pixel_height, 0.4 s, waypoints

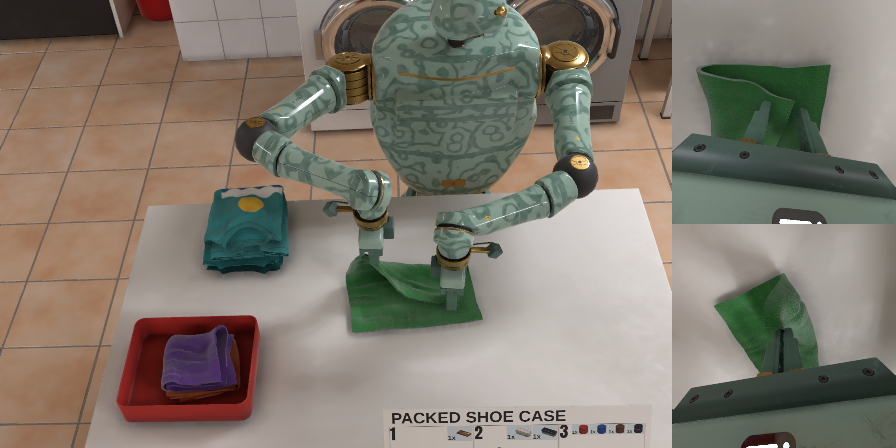R -21 1339 1240, 1 100 9, 8 -9 99, 3. L 139 1427 1194, -1 100 3, -12 3 -99, 36. Base. Camera 1455, -5 71 71, 100 8 0

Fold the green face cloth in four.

R373256116500500500497 L449299018500502500500 B500500500
